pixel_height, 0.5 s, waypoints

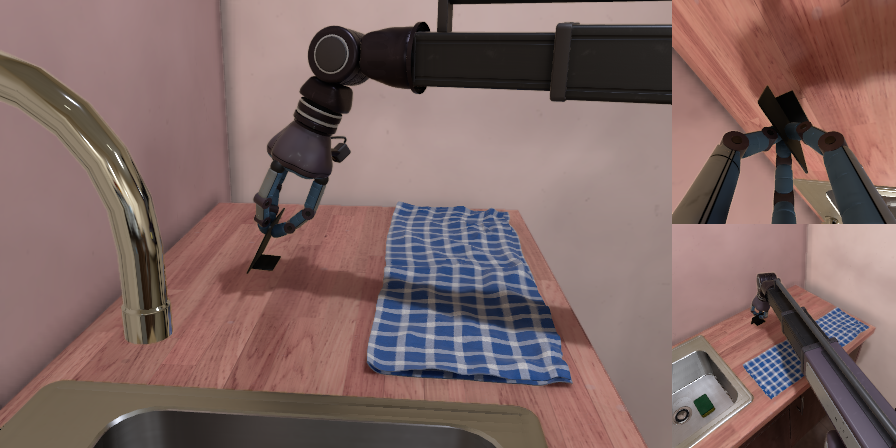R -91 270 854, -41 91 5, 35 21 -91, 0, tips 0 -7 146, 8 5 147, -6 3 146. Camera 369, 0 30 95, 100 1 0

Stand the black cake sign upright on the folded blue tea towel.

R416222100500500500500t501509495i485489490m513497493
